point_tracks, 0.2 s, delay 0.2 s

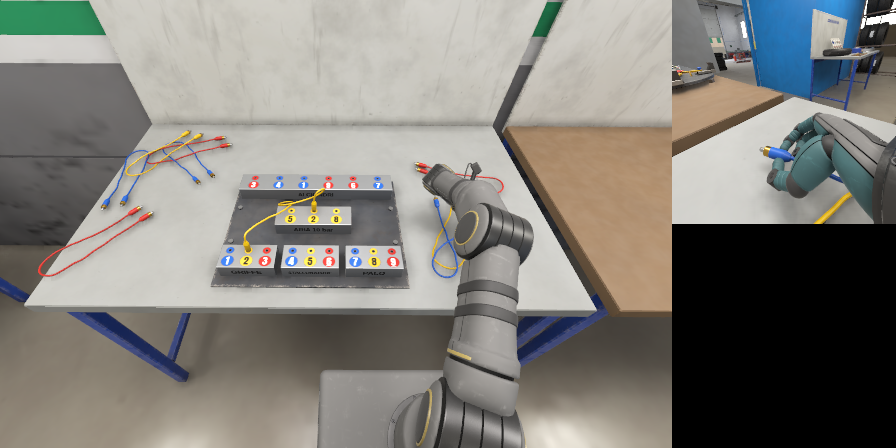R 429 -1 810, 69 21 69, 38 71 -59, 4, tips 14 26 91, 16 47 92, 5 38 60. Base. Head 0 50. Camera 650, 0 -64 -77
0: (480.8, 211.7, 0.727)
1: (493.8, 219.2, 0.817)
2: (500.2, 225.7, 0.803)
3: (0.014, 0.026, 0.091)
4: (0.016, 0.047, 0.092)
5: (0.005, 0.038, 0.060)
base: (0.000, 0.000, 0.000)
head: (0.001, 0.873)

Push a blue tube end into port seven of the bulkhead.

0: (486.7, 201.2, 0.700)
1: (500.1, 210.8, 0.789)
2: (505.6, 216.2, 0.777)
3: (0.015, 0.032, 0.088)
4: (0.017, 0.042, 0.089)
5: (0.005, 0.037, 0.057)
